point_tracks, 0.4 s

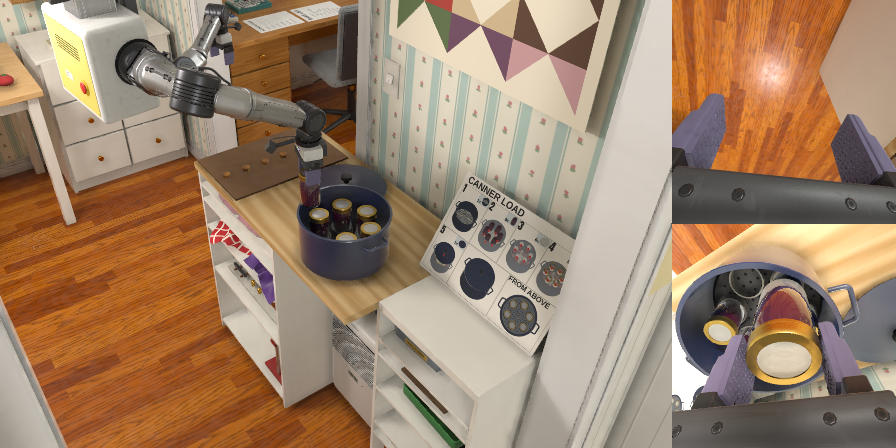R -73 -136 1771, 0 79 62, -31 -58 75, 56. L -451 -661 2565, 0 79 62, 66 46 -60, 94. Base. Camera 2083, 0 -79 -62
0: (307.2, 134.8, 1.697)
1: (312.4, 180.5, 1.743)
2: (304.5, 165.8, 1.800)
10: (217.6, 26.4, 2.492)
11: (229.0, 60.5, 2.532)
12: (213.2, 51.6, 2.599)
base: (0.000, 0.000, 0.000)

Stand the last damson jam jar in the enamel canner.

0: (317.6, 147.1, 1.641)
1: (323.7, 192.8, 1.690)
2: (313.7, 179.8, 1.739)
10: (217.7, 26.5, 2.492)
11: (229.1, 60.6, 2.532)
12: (213.2, 51.6, 2.599)
